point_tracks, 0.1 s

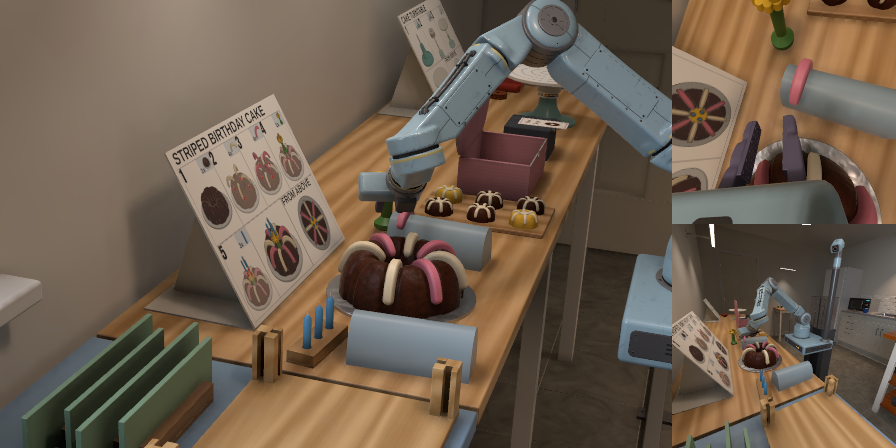R 108 -32 1960, -10 44 89, 99 1 11, 27. Base. Camera 753, 4 -94 -35
0: (407.5, 171.9, 1.853)
1: (383.6, 204.8, 1.957)
2: (409.9, 205.0, 1.962)
base: (0.000, 0.000, 0.000)

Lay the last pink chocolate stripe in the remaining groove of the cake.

0: (405.8, 166.1, 1.873)
1: (389.9, 197.9, 1.982)
2: (416.2, 199.6, 1.979)
